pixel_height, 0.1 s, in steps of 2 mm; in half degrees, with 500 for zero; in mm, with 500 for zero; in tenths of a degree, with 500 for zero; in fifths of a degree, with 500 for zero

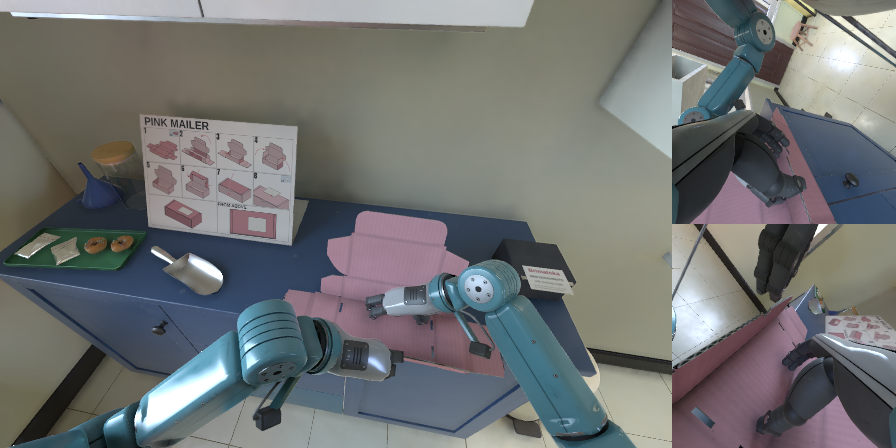R 126 545 287, 2 98 22, -98 -2 18, 81, tips 13 -2 124, 19 94 125, 4 94 125. L 46 487 185, 8 91 42, -99 1 15, 49, tips 15 -15 125, 21 -79 126, 4 -79 125. Base. Head 10 44. Camera 1362, 0 69 72, 100 0 0

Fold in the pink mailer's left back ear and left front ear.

R395321401498499501497t503504501i502500500m500500500 L345342441482482489501t500500499i499500500m501500500
